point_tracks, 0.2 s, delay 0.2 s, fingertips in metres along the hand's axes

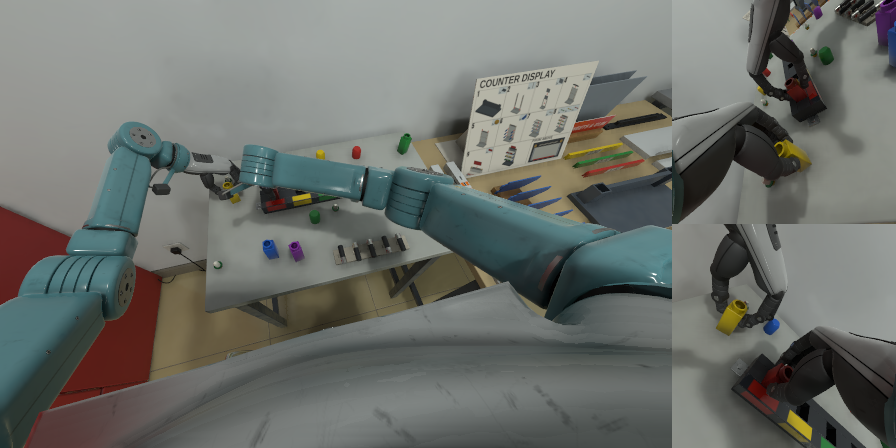R -180 -94 624, 0 48 88, -27 -85 46, 24, tips 15 26 124, 21 64 125, 4 64 126. L -300 -97 633, 0 50 87, -85 46 -27, 21, tips 15 -28 124, 21 -63 126, 4 -65 125. Base. Camera 552, 0 -50 -87
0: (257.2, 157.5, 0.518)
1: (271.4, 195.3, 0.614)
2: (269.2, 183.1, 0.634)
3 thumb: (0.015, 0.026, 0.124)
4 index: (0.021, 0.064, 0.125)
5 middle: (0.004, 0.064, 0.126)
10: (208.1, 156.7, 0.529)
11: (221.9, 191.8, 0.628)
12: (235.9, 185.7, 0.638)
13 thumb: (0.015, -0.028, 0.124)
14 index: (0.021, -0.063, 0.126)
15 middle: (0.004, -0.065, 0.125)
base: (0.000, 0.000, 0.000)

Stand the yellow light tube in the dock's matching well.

0: (256.4, 155.2, 0.512)
1: (271.3, 196.0, 0.604)
2: (268.3, 179.5, 0.631)
3 thumb: (0.015, 0.017, 0.124)
4 index: (0.021, 0.075, 0.125)
5 middle: (0.004, 0.076, 0.126)
10: (208.2, 156.7, 0.529)
11: (224.4, 190.7, 0.630)
12: (233.5, 186.8, 0.637)
13 thumb: (0.017, -0.045, 0.119)
14 index: (0.020, -0.050, 0.122)
15 middle: (0.004, -0.059, 0.123)
